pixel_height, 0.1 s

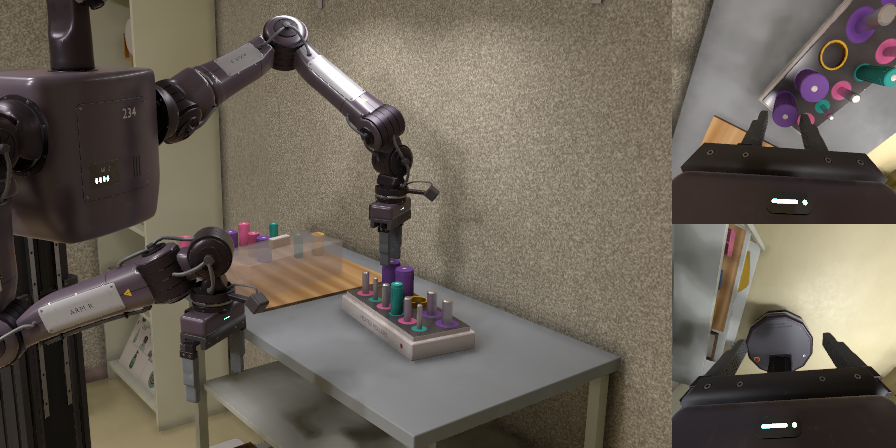R -191 551 1153, 0 100 0, -45 0 -89, 110. L 114 489 1609, 0 100 0, -45 0 -89, 45. Base. Camera 605, 0 25 97, 100 0 0

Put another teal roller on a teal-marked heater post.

R215377054500500500500 L384239147500500500491 B500500500
